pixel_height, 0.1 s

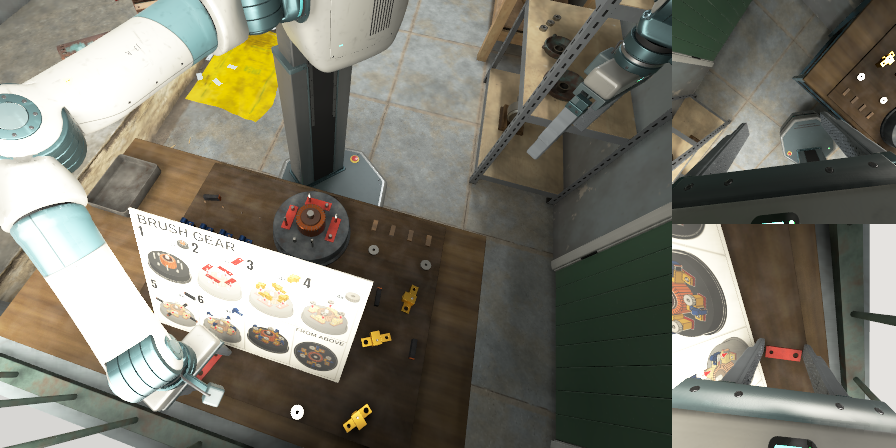R -235 721 11, 0 100 0, -60 0 -80, 68. L 459 471 423, 0 100 0, -85 0 -53, 128. Base. Camera 746, 3 90 43, 100 -3 0

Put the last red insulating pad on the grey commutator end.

R210366024500500500460 L559135275500500500500 B500500500
